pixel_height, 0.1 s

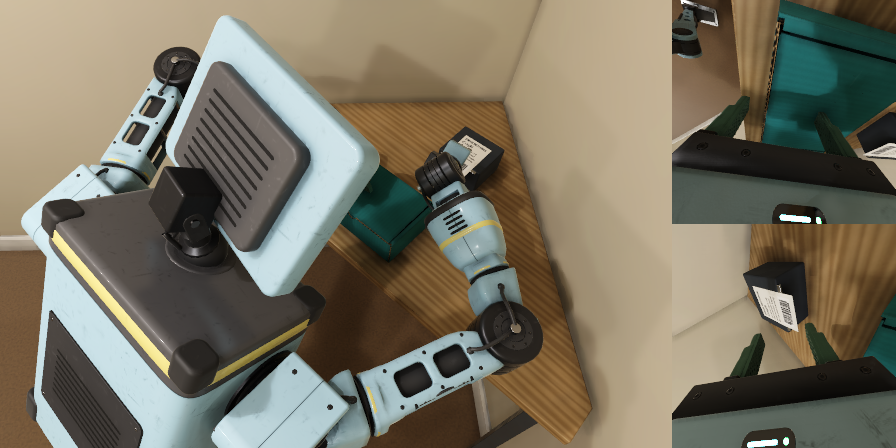R 253 814 704, 33 63 70, -46 76 -47, 58. L 27 861 635, 31 93 -18, 70 -9 71, 92. Base. Camera 945, -1 83 55, 100 1 0

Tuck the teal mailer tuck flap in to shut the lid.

R452161131501500500500 L351202078499500502499 B500500500
